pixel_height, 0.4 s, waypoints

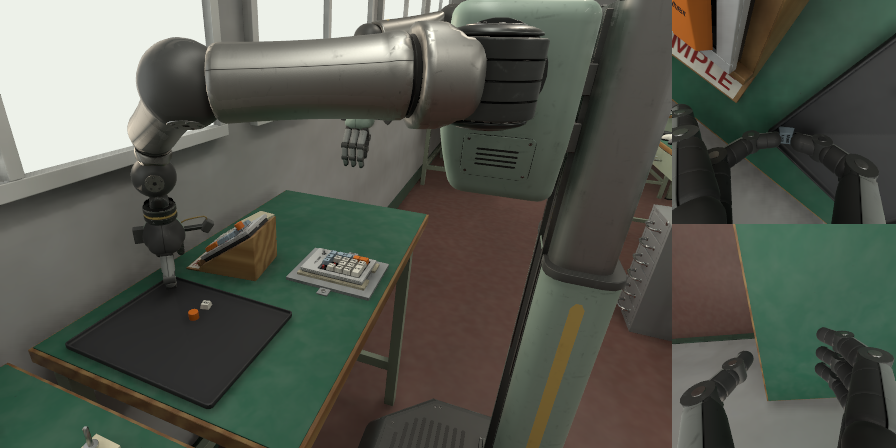R 75 307 1149, 1 100 0, -38 0 -92, 72, tips 0 -45 145, 23 44 147, 0 44 147, -23 44 147. L -333 468 726, -3 100 7, 36 8 -93, 9, tips 0 16 129, 23 -98 133, 0 -11 131, -23 -99 132. Base. Camera 479, 1 41 91, 100 -3 0

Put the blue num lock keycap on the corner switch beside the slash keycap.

R358156172t500500500i500500500m500500499r500501501 L170276018500500500491t500495498i500509507m500507496r500509507 B500500500
